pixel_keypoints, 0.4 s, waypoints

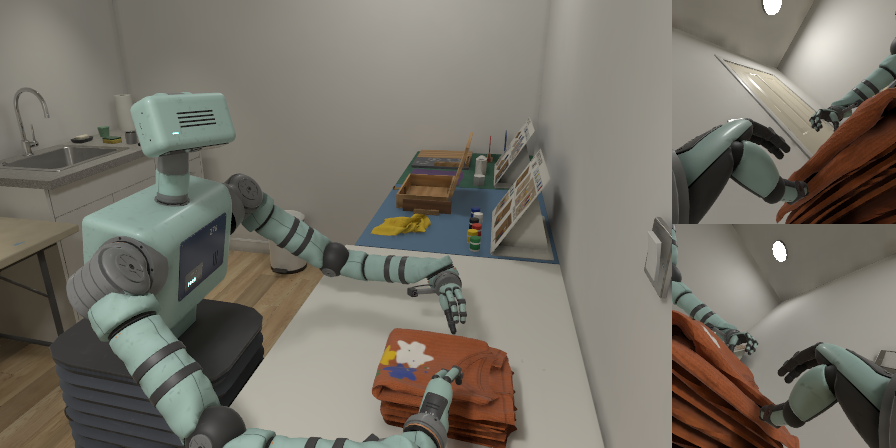R 191 291 860, 46 28 84, 29 -95 15, 42, tips 12 12 105, 17 67 106, 3 67 105. L 252 210 1069, 4 83 -56, 0 56 83, 41, tips 12 -12 105, 17 -66 105, 4 -67 106. Base. Camera 690, -3 -94 -35

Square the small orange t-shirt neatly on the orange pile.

R611754502627784499638726499t500500500i500500500 L623579483632664484639645479t500500500i500500500m500500500 B500500500
